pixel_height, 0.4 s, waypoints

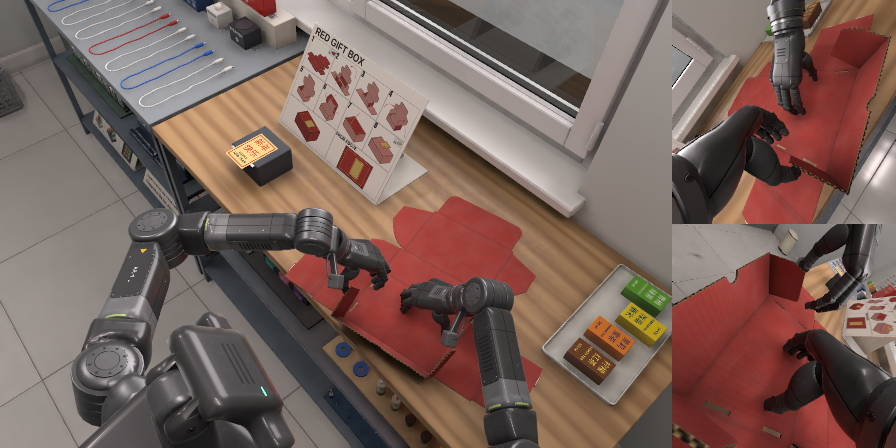R 186 1098 612, 3 100 6, -80 -1 60, 84, tips 15 -2 124, 21 96 125, 4 96 126, -13 96 122, -28 96 107. L 51 1035 660, -4 100 -1, -97 -4 -23, 50, tips 15 -10 125, 21 -75 125, 4 -76 125, -12 -76 122, -28 -78 109. Base. Camera 1115, -1 78 63, 100 1 0

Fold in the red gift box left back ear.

R424323002498500500486t502506501i500500500m499501501r500500500l500502500 L346262114504512488503t499498500i500494500m500494500r500493500l500494500 B500500500
